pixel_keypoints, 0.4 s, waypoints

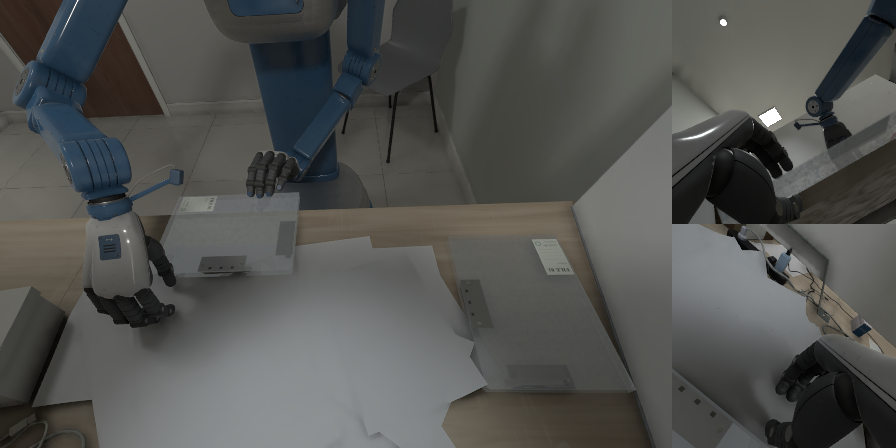R -342 141 666, 4 57 82, 11 81 -57, 39, tips 21 36 176, 30 96 178, 6 97 177, -18 98 173, -39 101 155. L -200 -67 850, -15 81 -57, 6 58 81, 36, tips 21 -38 176, 30 -95 178, 6 -95 178, -18 -96 173, -39 -99 155. Camera 1358, -5 -64 -77

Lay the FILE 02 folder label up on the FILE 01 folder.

R300562509334581510329626506t500497501i501504501m500503501r500502500l500502500 L434411500424468497420450504t500496500i500504500m500505500r500505500l500505500
